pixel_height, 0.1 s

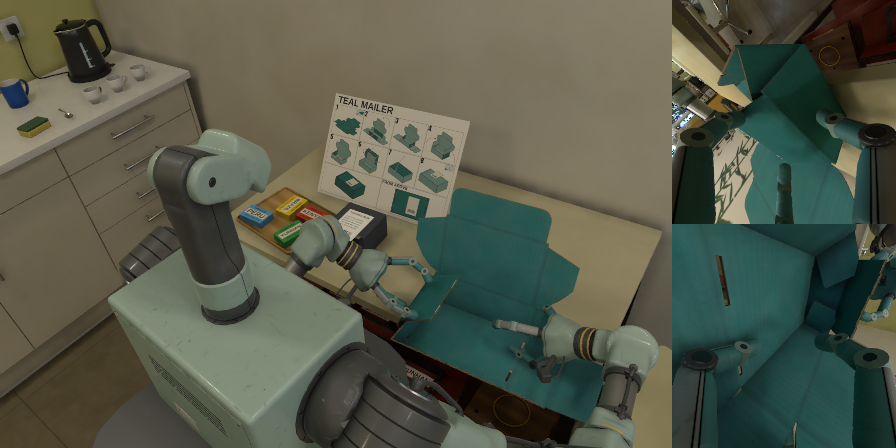R 273 907 713, -65 45 61, -5 -83 55, 85, tips 0 -36 145, 40 24 146, -57 36 145. L 72 854 773, 76 59 -29, -42 78 47, 88, tips 0 49 146, 43 -33 149, -46 -26 146. Base. Camera 951, -7 63 77, 99 11 0

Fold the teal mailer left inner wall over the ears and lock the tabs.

R511332038501500501503t500491501i500500500m502496501 L403301096503491474499t500499500i501500500m500500500 B500500500
